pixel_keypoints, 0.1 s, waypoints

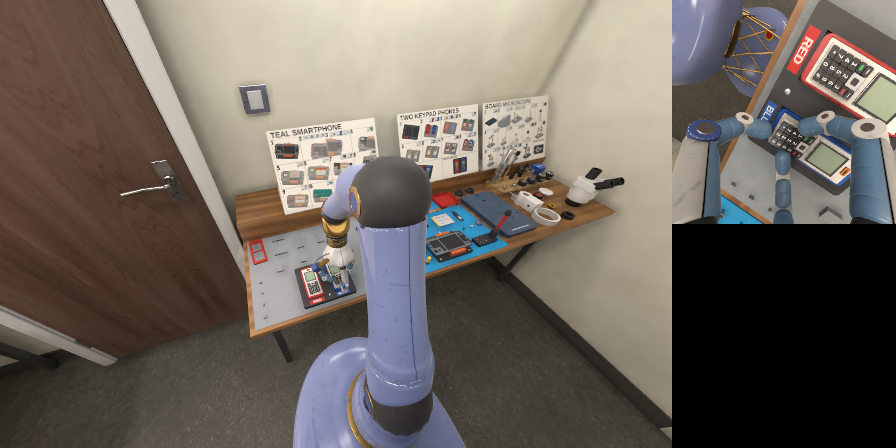R 12 184 710, 5 88 47, -32 -43 84, 35, tips 0 -23 131, 23 12 132, -24 12 132. Base. Camera 648, 0 -72 -69

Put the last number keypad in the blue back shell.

R502539505506592513501579495t500500500i497500499m504500498 B500500500
